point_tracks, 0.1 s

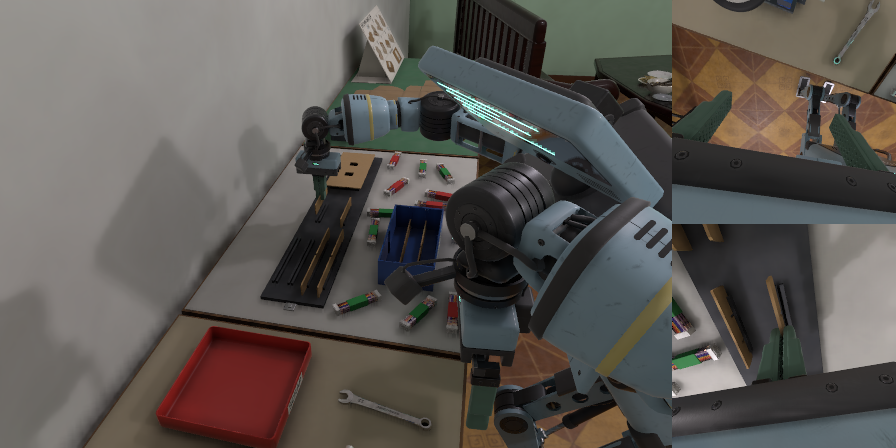R -41 -81 1396, 5 83 56, -97 -9 22, 2. L 152 161 559, 4 83 55, 15 -55 82, 110. Base. Camera 781, -4 -83 -55
0: (316.8, 154.1, 1.328)
1: (323.8, 193.8, 1.393)
2: (316.1, 193.2, 1.398)
10: (486.1, 286.7, 0.493)
11: (469.0, 327.1, 0.613)
12: (477.1, 421.3, 0.506)
base: (0.000, 0.000, 0.000)

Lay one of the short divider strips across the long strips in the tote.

0: (322.0, 147.4, 1.303)
1: (328.5, 187.9, 1.370)
2: (321.2, 187.8, 1.372)
10: (486.4, 286.7, 0.493)
11: (469.2, 327.1, 0.612)
12: (477.3, 421.3, 0.506)
